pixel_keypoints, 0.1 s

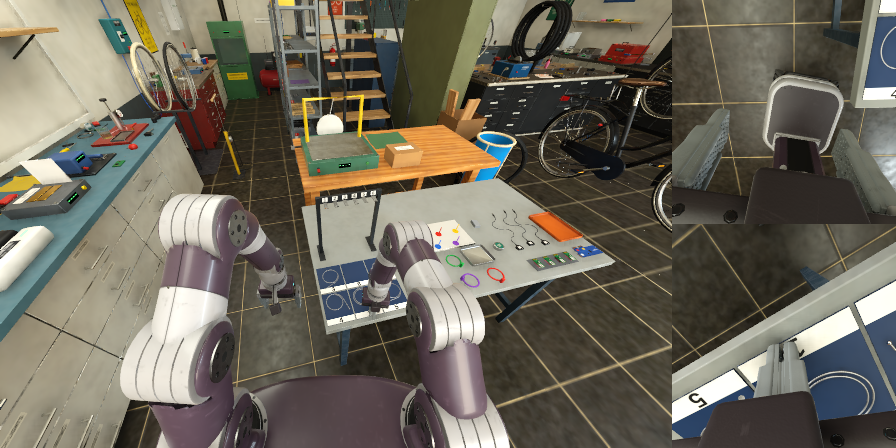R 142 337 870, 0 74 67, -99 -9 10, 2. L -173 255 726, 0 73 69, 100 -2 2, 94. Base. Camera 856, 0 -73 -69

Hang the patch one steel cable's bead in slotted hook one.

R540597480537622484534622483 L439585500464615500429616500 B500500500
